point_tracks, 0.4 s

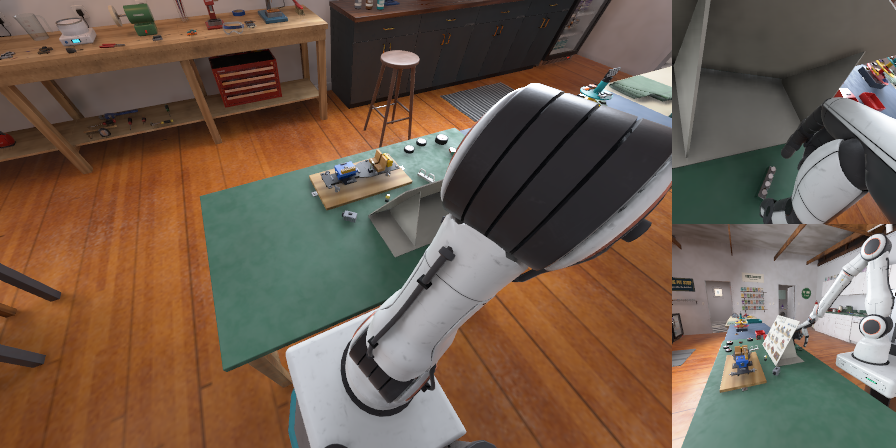R 389 60 811, 0 62 79, 39 -72 57, 41, tips 21 23 177, 21 109 178, 9 62 105, -14 57 93, -30 56 85. Base. Camera 733, 0 -61 -79
0: (474.3, 217.9, 0.716)
1: (456.9, 249.6, 0.793)
2: (459.1, 234.7, 0.828)
3: (0.021, 0.023, 0.177)
4: (0.021, 0.109, 0.178)
5: (0.009, 0.062, 0.105)
6: (-0.014, 0.057, 0.093)
7: (-0.030, 0.056, 0.085)
base: (0.000, 0.000, 0.000)

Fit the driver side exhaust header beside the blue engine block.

0: (469.5, 225.1, 0.741)
1: (453.2, 255.1, 0.818)
2: (455.5, 240.5, 0.853)
6: (-0.014, 0.057, 0.094)
7: (-0.030, 0.056, 0.084)
